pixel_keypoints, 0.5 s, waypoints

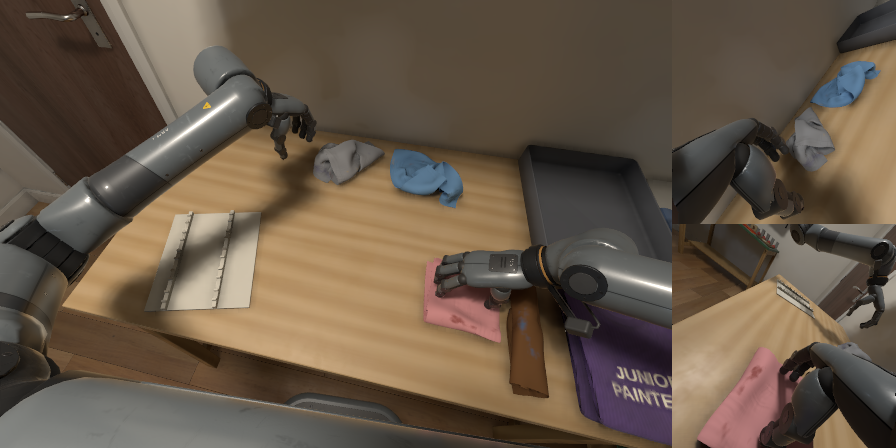R 244 134 581, -2 55 83, -94 -30 18, 74, tips 17 1 124, 28 91 125, 6 91 125, -17 91 121. L -89 -176 670, 2 56 83, -61 66 -43, 56, tips 17 -10 124, 27 -82 124, 6 -83 124, -16 -83 121. Base. Head 8 55. Camera 580, 0 -57 -82

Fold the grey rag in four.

R676427401666514410618479427t500502500i500500499m500500500r500500500 L450304499446394497471364502t500500500i501500500m500499500r500500500 B500500500
